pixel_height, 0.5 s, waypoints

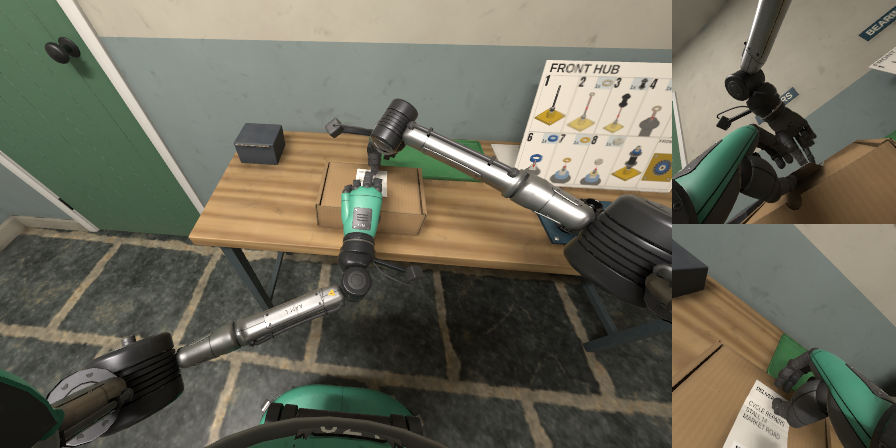R 92 410 503, 1 100 10, 13 -10 99, 14, tips 15 32 124, 24 61 125, 6 61 125, -10 41 66, -21 39 60. L 72 396 401, 12 43 89, -6 90 -43, 15, tips 15 -31 125, 24 -60 125, 7 -61 126, -10 -41 66, -21 -40 59. Base. Head 5 45. Camera 507, -1 79 62, 100 1 0

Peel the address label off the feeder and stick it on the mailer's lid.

R373166093500500500499t501501501i499500500m500500500r500500500l500500500 L370191112500500500497t500497500i500500500r500500500l500500500 B500500500 E500500
